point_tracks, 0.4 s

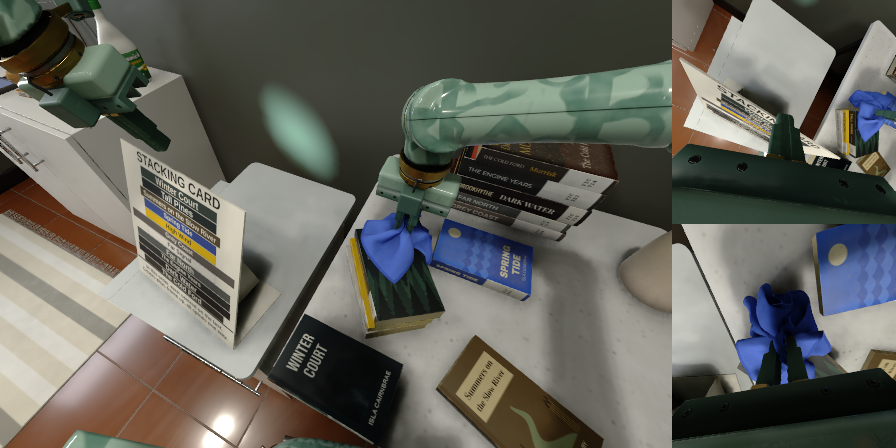R 122 2 491, 0 62 79, 90 34 -27, 9. L -251 -117 388, 24 38 89, 96 4 -28, 0. Base. Head 9 52. Camera 1235, 0 -62 -78
0: (419.8, 172.8, 0.397)
1: (395.8, 221.3, 0.495)
2: (411.5, 226.8, 0.487)
10: (59.7, 63.6, 0.281)
11: (162.1, 139.5, 0.385)
12: (151.0, 140.1, 0.391)
base: (0.000, 0.000, 0.000)
head: (0.150, 0.900)

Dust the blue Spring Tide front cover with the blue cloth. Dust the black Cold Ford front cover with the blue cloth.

0: (445.7, 142.5, 0.366)
1: (415.9, 201.1, 0.463)
2: (430.5, 205.8, 0.457)
10: (60.0, 63.5, 0.281)
11: (162.3, 139.4, 0.385)
12: (151.2, 140.0, 0.391)
